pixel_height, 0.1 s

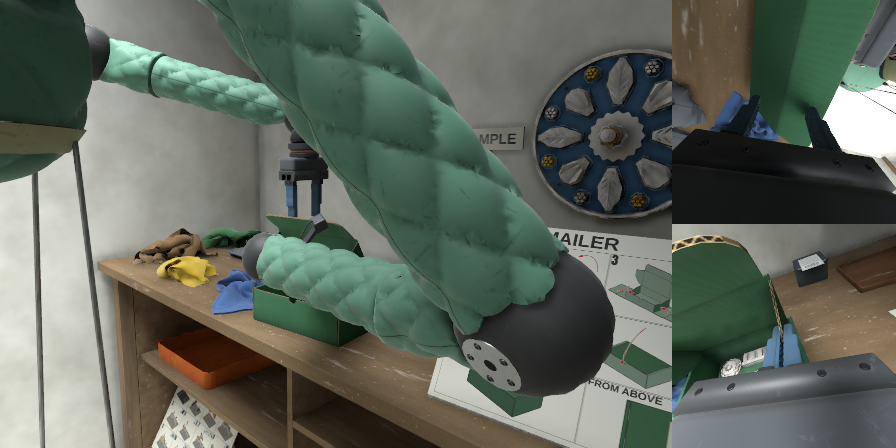R 23 240 912, 67 30 68, 70 8 -71, 2. L -69 130 1014, 0 100 0, -63 0 -78, 64. Base. Camera 379, 0 15 99, 100 -1 0

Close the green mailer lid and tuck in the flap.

R346272138499501501498 L301224222500500500501 B500500500
